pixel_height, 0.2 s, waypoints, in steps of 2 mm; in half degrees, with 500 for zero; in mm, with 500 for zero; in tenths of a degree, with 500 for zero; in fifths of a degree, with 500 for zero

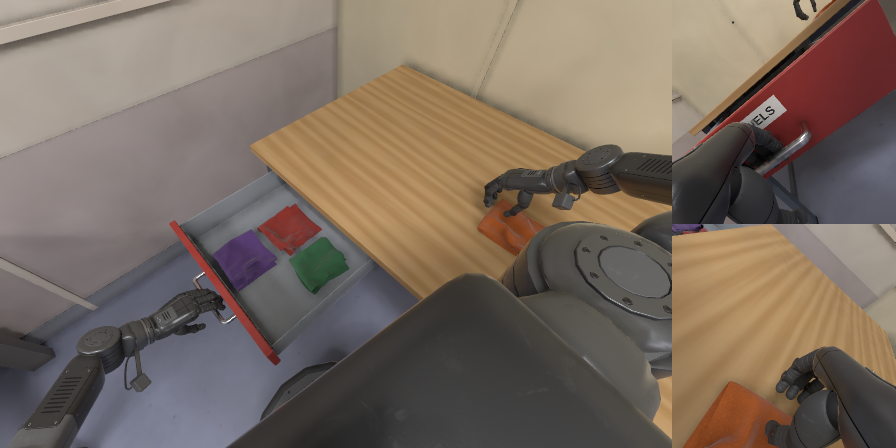R 419 571 451, 0 100 0, -69 0 72, 32, tips 15 23 124, 21 70 125, 4 70 125, -13 71 122, -28 73 109. L -319 744 226, 31 91 29, -67 42 -61, 56, tips 15 -11 124, 21 -82 126, 4 -82 125, -13 -83 122, -28 -85 109. Base. Head -34 54. Camera 1417, 1 82 57, 100 -1 0

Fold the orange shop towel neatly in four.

R492212409500500500501t500500500i500500500m500500500r500500500l500500500 L210315336500500501501t500500500i500500500m500500500r500501500l500499500 B500500501
